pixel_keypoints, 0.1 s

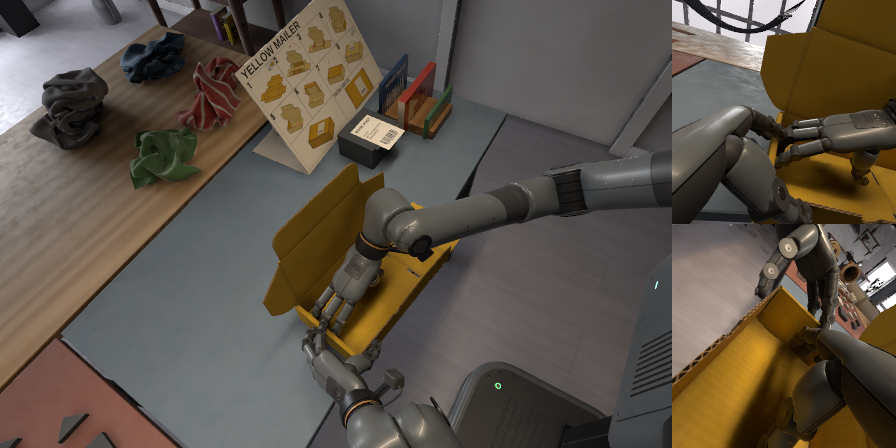R 40 159 821, 1 53 85, -66 64 -39, 96, tips 17 -32 110, 31 125 111, 6 125 113, -20 126 108. L 24 208 727, 32 -30 90, 94 22 -26, 92, tips 17 2 123, 28 -99 125, 6 -115 122, -17 -98 121. Base. Camera 794, -10 -55 -83

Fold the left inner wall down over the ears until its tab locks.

R526574499538579501507645496t500500500i500500500m500506497r500500500 L510725501552668509500651498t500500500i500502501m500510502r499499500 B500500500
